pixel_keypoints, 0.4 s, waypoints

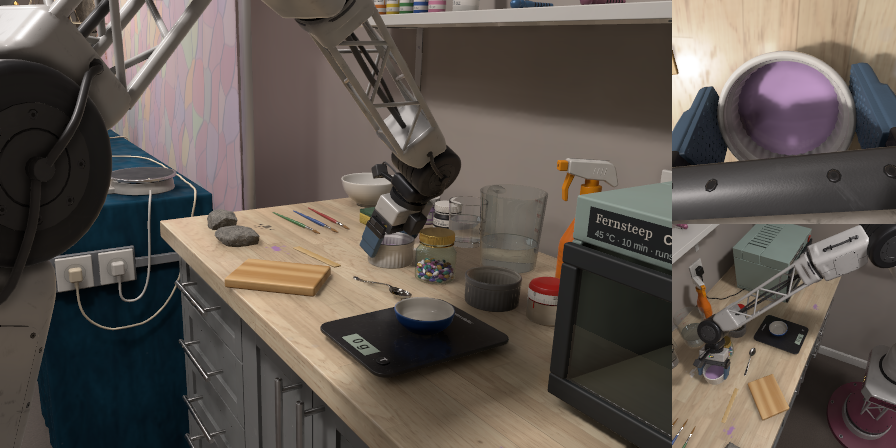R 99 33 1229, -31 76 57, 75 -18 64, 89. Camera 1319, 1 -96 -28

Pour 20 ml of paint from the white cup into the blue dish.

R575433494532515497568500492
